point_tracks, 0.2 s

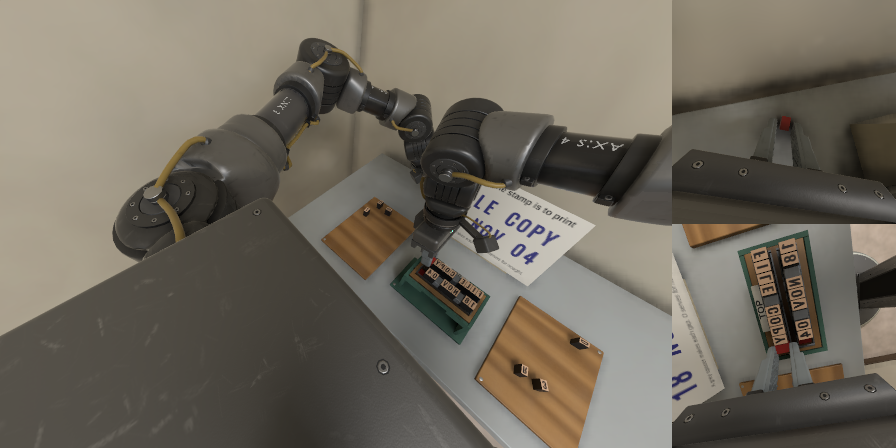R 210 73 500, 12 68 72, -72 56 -41, 17. L 315 -126 745, 46 38 80, 34 76 -56, 21. Base. Camera 551, 0 -59 -81
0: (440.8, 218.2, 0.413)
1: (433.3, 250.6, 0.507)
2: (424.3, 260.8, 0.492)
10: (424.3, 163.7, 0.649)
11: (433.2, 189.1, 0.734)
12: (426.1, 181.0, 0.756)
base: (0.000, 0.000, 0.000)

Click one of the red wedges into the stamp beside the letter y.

0: (440.7, 218.2, 0.413)
1: (434.5, 249.2, 0.510)
2: (423.0, 262.2, 0.491)
10: (423.9, 164.1, 0.649)
11: (431.3, 187.2, 0.739)
12: (427.8, 183.3, 0.750)
